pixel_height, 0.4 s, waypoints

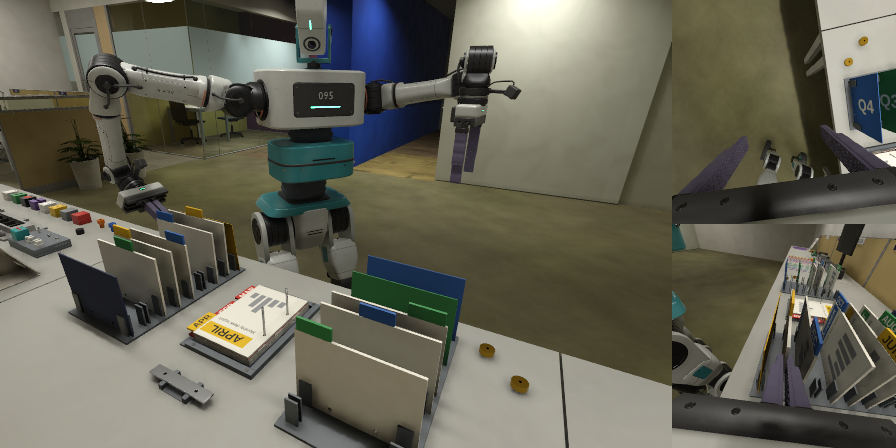R -462 400 937, 75 53 -40, -47 0 -88, 4. L 326 210 878, 0 100 0, -53 0 -85, 128. Base. Camera 512, 0 38 93, 100 -1 0

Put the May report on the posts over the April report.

R177203194499505488496 L462172301 B500500500
